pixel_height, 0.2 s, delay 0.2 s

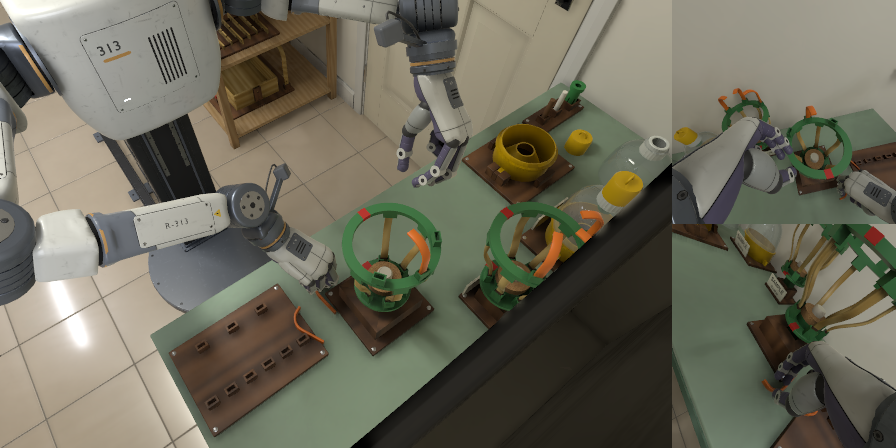R -37 779 379, 5 100 0, 92 -4 -38, 12, tips 15 33 124, 24 60 126, 6 60 125, -9 40 66, -21 39 60. L 113 522 422, -36 91 -23, -71 -10 70, 17, tips 15 -31 125, 24 -63 125, 7 -63 125, -10 -40 66, -21 -39 60. Base. Camera 812, 0 85 53, 100 0 0

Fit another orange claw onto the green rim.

R315276022500500500499t500500500i499500499m500500500r500500500l500500500 L412170289500500500499t500500500i500499500m500500500r500500500l500500500 B500500500
